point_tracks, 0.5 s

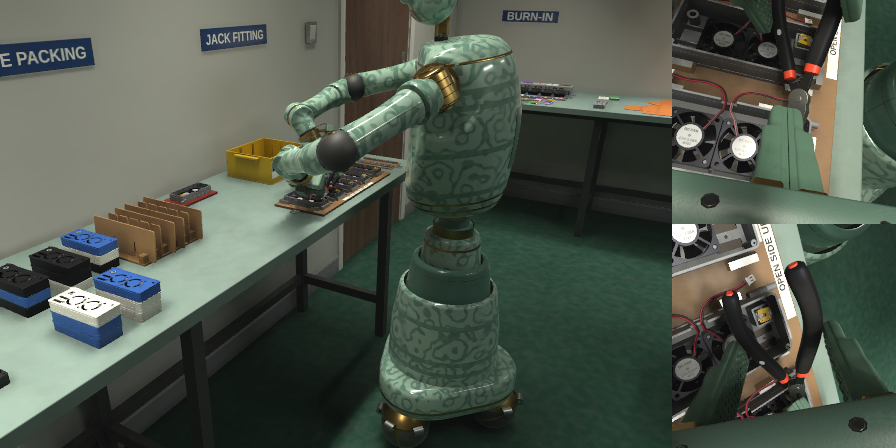R -14 -147 1738, 48 87 11, 71 -31 -64, 56. L -49 -94 1680, 36 34 87, 88 19 -44, 0. Base. Camera 607, 0 -92 -38
0: (311.9, 141.4, 1.725)
1: (322.1, 180.0, 1.762)
2: (339.3, 171.2, 1.714)
10: (302.3, 175.0, 1.576)
11: (321.6, 192.2, 1.676)
12: (315.8, 191.1, 1.685)
base: (0.000, 0.000, 0.000)

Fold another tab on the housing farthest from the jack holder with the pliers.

0: (311.1, 139.7, 1.722)
1: (322.3, 177.9, 1.757)
2: (337.5, 170.1, 1.714)
10: (297.9, 169.0, 1.571)
11: (318.6, 186.8, 1.669)
12: (311.4, 185.6, 1.680)
